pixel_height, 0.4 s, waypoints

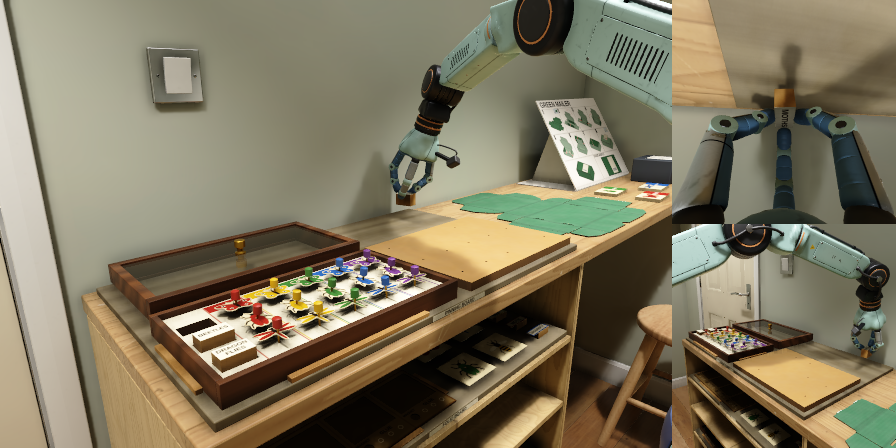R 154 216 1065, -30 93 20, -92 -22 -33, 19, tips 0 -19 146, 17 11 146, -12 7 144. Base. Camera 291, -1 27 96, 100 3 0

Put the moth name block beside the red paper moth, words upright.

R394179109500514497485t500503499i496496498m500500500
